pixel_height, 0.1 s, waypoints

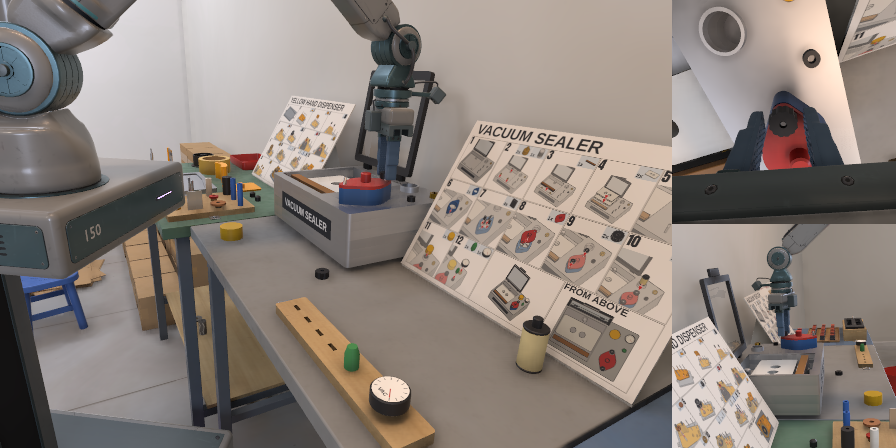R 103 173 835, -1 100 0, 25 0 -97, 33. Camera 337, 1 32 95, 100 -3 0

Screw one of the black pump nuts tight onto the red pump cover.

R386170163500396500500
